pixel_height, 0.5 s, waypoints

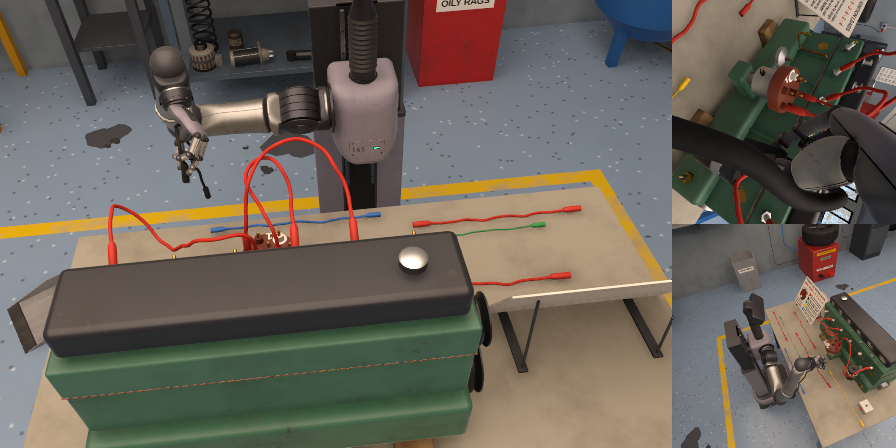R -335 772 911, -39 67 -63, 90 13 -41, 0, tips 21 36 103, 18 57 108, 4 29 63, -8 30 85. Base. Camera 1102, -3 72 69, 100 4 0

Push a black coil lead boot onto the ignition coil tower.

R168195315511501486501t499514494i499486497m500500502r500499499 B500500500
